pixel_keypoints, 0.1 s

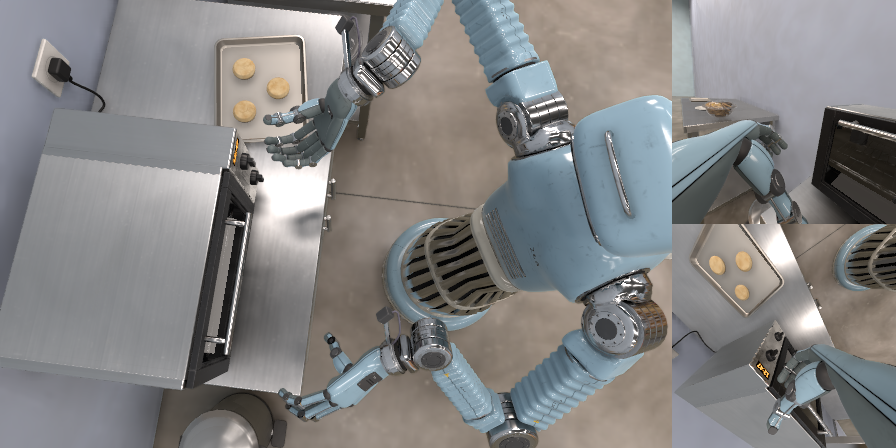R -111 -163 806, -95 23 -20, -10 38 92, 61, tips 16 50 128, 25 127 127, 6 128 127, -11 129 122, -27 131 106. L -52 277 878, -61 -23 76, 61 -76 25, 108, tips 16 -23 126, 25 -155 128, 6 -155 127, -11 -156 122, -28 -156 103. Camera 2092, 0 -20 -98

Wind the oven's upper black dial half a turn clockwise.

R502372547438359564441404558t500500500i500500500m500500500r500500500l500500500 L511760500i500500500
